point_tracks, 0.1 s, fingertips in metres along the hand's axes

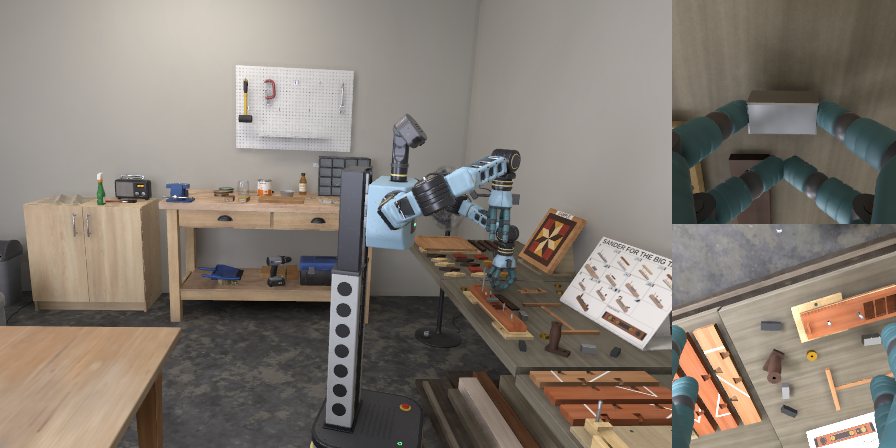R 492 27 1427, -4 98 21, 23 -20 95, 112, tips 19 -66 131, 19 66 131, -19 66 131, -19 -66 131. L 681 254 1917, -4 98 20, 99 1 12, 34, tips 19 24 131, 19 -26 131, -19 -6 126, -19 6 125. Base. Camera 660, 4 -98 -21
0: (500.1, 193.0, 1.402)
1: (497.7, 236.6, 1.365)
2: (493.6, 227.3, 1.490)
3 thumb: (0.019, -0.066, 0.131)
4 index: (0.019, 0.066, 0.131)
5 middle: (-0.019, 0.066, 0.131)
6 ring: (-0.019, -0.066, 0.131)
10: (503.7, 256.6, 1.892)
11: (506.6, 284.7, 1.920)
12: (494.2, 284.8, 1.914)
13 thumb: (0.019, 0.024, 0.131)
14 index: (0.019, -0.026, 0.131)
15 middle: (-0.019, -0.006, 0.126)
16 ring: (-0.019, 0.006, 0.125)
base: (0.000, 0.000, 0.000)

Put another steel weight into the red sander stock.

0: (500.1, 193.0, 1.402)
1: (497.8, 236.6, 1.364)
2: (493.6, 227.4, 1.490)
10: (505.6, 252.0, 1.871)
11: (506.6, 280.5, 1.898)
12: (497.5, 280.4, 1.894)
13 thumb: (0.019, 0.007, 0.126)
14 index: (0.019, 0.001, 0.121)
15 middle: (-0.019, 0.000, 0.123)
16 ring: (-0.019, 0.000, 0.123)
